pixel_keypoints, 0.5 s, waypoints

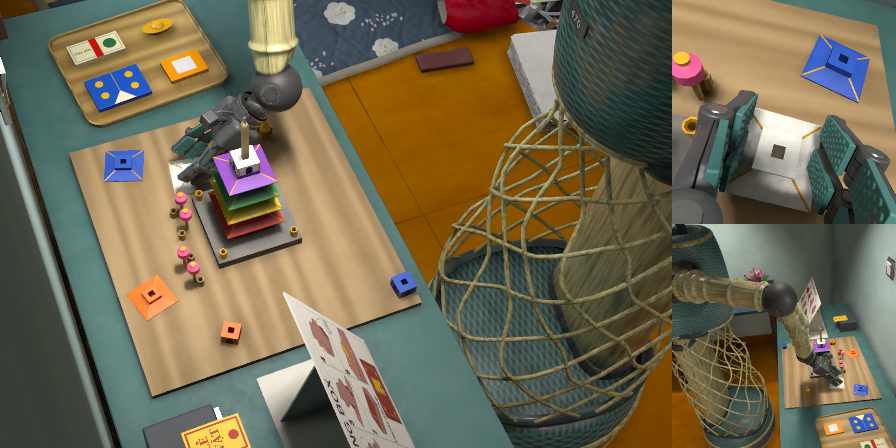R -263 -111 1763, -70 53 47, -26 -81 52, 53. Camera 1478, 7 -55 -83

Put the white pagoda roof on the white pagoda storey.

R398350500358424503353391497
